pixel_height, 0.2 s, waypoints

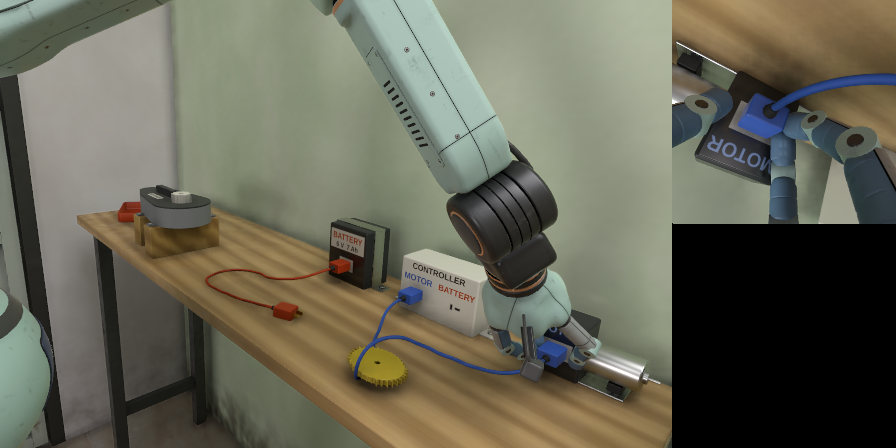R 270 290 519, 45 78 43, -69 0 72, 26, tips 0 -47 145, 7 3 147, -7 3 147. Base. Camera 335, 1 26 96, 100 -5 0

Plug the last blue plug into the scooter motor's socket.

R536344045500500500502t500498500i500500500m500500500 B500500500
